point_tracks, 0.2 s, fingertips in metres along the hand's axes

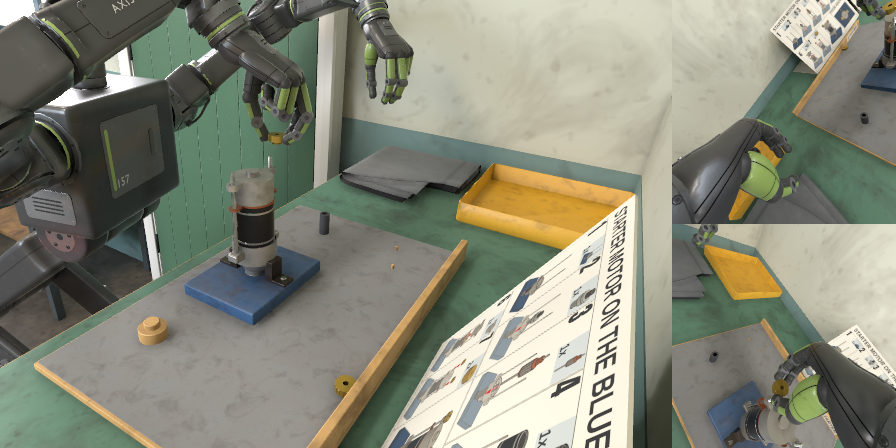R -84 -129 656, -5 89 46, 100 7 -3, 18, tips 15 30 124, 24 62 125, 6 64 125, -10 43 56, -22 42 51. L 90 -260 929, -5 89 46, -56 -40 72, 33, tips 15 -23 125, 24 -70 125, 6 -71 125, -10 -40 66, -22 -39 59. Base. Camera 427, 5 -89 -46
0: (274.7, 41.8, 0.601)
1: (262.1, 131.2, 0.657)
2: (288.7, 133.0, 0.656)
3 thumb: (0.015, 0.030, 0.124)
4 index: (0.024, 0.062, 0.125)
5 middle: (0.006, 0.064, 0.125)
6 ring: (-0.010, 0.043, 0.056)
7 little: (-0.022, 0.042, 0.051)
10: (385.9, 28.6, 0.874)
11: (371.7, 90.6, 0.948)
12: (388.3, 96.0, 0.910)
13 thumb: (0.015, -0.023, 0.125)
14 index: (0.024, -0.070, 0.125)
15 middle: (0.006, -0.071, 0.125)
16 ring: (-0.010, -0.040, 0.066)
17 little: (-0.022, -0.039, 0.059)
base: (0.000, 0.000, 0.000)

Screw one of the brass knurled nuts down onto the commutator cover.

0: (266.7, 48.1, 0.596)
1: (259.8, 138.1, 0.651)
2: (276.1, 139.0, 0.651)
3 thumb: (0.016, 0.038, 0.122)
4 index: (0.024, 0.059, 0.124)
5 middle: (0.006, 0.060, 0.123)
6 ring: (-0.010, 0.044, 0.056)
7 little: (-0.021, 0.042, 0.051)
10: (385.9, 28.7, 0.873)
11: (371.8, 90.7, 0.947)
12: (388.3, 96.1, 0.909)
15 middle: (0.006, -0.071, 0.126)
16 ring: (-0.010, -0.041, 0.065)
17 little: (-0.021, -0.039, 0.059)
